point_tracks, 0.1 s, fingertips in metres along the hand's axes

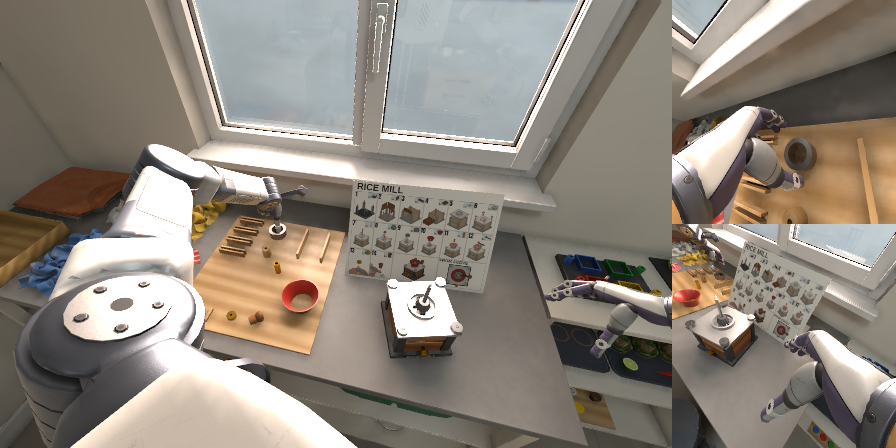R 469 193 569, -43 70 57, -17 -68 71, 96, tips 15 -12 123, 21 106 124, 4 106 125, -13 107 122, -28 104 102. L -206 -13 994, 0 73 68, 28 66 -70, 80, tips 15 1 125, 24 -94 126, 6 -94 125, -9 -40 66, -21 -39 60. Base. Camera 755, 0 -72 -69
0: (634.4, 285.4, 0.500)
1: (596.5, 349.8, 0.527)
2: (551.7, 295.4, 0.610)
3 thumb: (0.015, -0.012, 0.123)
4 index: (0.021, 0.106, 0.124)
5 middle: (0.004, 0.106, 0.125)
6 ring: (-0.013, 0.107, 0.122)
7 little: (-0.028, 0.104, 0.102)
10: (270.1, 191.2, 0.912)
11: (277.4, 228.9, 0.959)
12: (273.4, 210.0, 1.029)
13 thumb: (0.015, 0.001, 0.125)
14 index: (0.024, -0.094, 0.126)
15 middle: (0.006, -0.094, 0.125)
16 ring: (-0.009, -0.040, 0.066)
17 little: (-0.021, -0.039, 0.060)
base: (0.000, 0.000, 0.000)

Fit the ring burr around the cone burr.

0: (634.9, 285.6, 0.500)
1: (596.9, 350.1, 0.527)
2: (552.1, 295.6, 0.609)
10: (269.5, 191.3, 0.913)
11: (277.0, 228.8, 0.961)
12: (272.8, 209.9, 1.030)
13 thumb: (0.015, 0.001, 0.124)
15 middle: (0.006, -0.095, 0.125)
16 ring: (-0.009, -0.040, 0.065)
